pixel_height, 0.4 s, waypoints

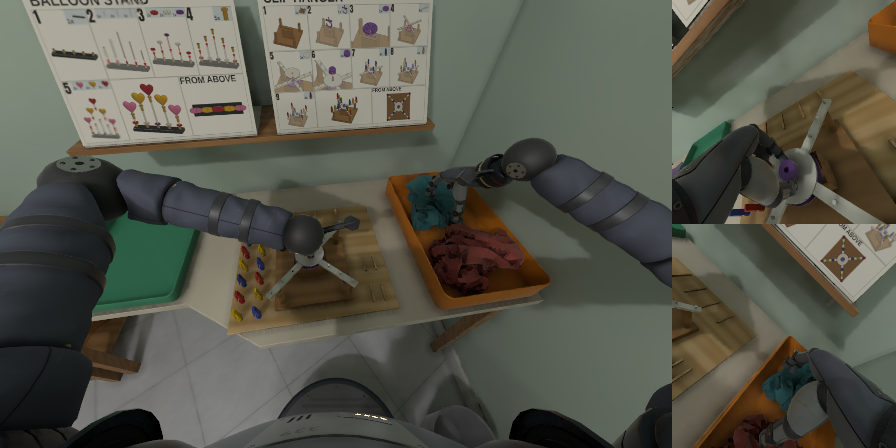R 286 416 436, -1 100 0, -32 0 95, 92, tips 15 -7 124, 24 101 125, 6 100 125, -10 40 66, -21 40 60. L -75 505 351, 1 100 1, 32 0 -95, 13, tips 15 -27 124, 15 -64 126, 7 -45 62, -10 -43 56, -22 -42 51. Base. Head 0 49. Camera 637, 0 75 66, 100 0 0

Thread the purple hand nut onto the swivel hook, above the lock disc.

R442203220500500500501t500500500m500500500l500500500 L308248130500543500487t501485496i502515495m500500500r500500500l500500500 B500500500
